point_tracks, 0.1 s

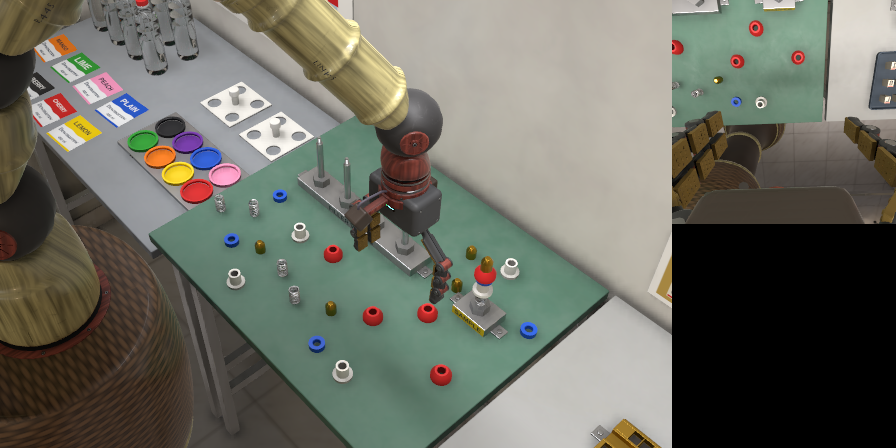R 94 68 1170, 2 69 73, 65 54 -53, 132. Base. Camera 1203, -3 -69 -73
0: (402.6, 212.4, 1.082)
1: (364.6, 240.9, 1.210)
2: (436.9, 300.6, 1.129)
base: (0.000, 0.000, 0.000)

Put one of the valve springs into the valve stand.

0: (401.4, 218.5, 1.091)
1: (363.9, 246.3, 1.219)
2: (435.7, 305.8, 1.137)
